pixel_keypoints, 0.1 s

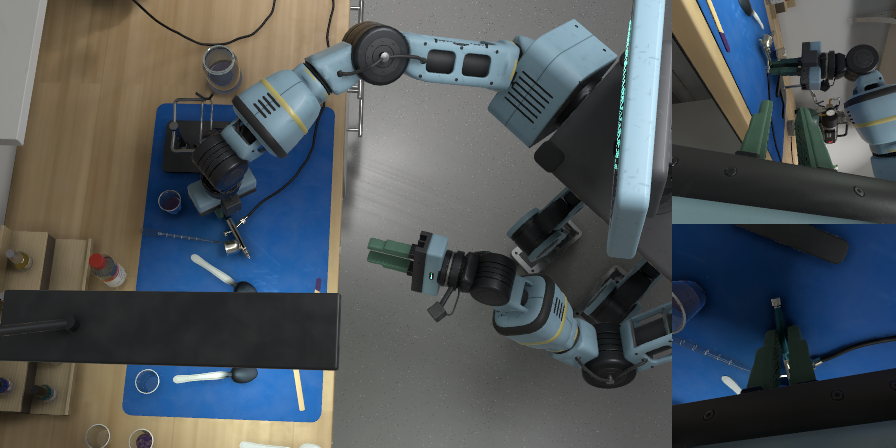R -208 -28 1558, -10 35 93, 87 -43 25, 10. L 68 47 1462, -95 -23 21, -1 -66 -75, 24. Camera 1484, -3 -31 -95

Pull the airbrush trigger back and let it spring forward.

R385436493382478494392471493 L605563500
